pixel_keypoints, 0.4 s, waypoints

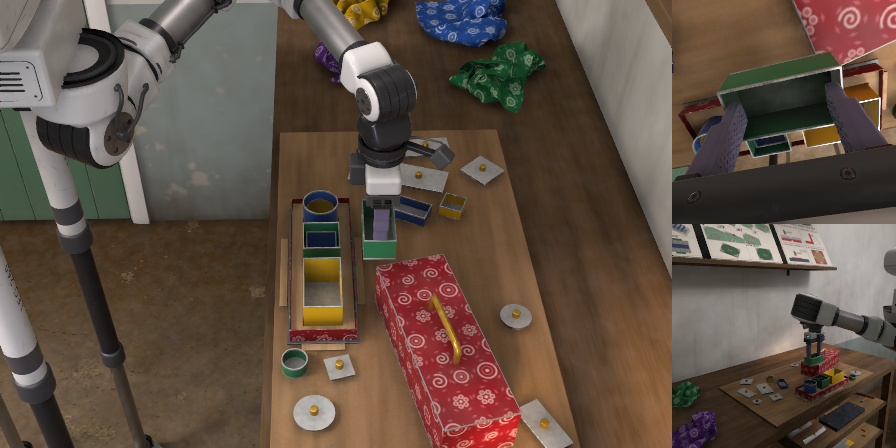R 64 -9 1288, 0 72 69, 1 69 -72, 66. Base. Camera 1037, 0 -72 -69

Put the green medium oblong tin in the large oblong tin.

R494442479492502482493567479 B500500500
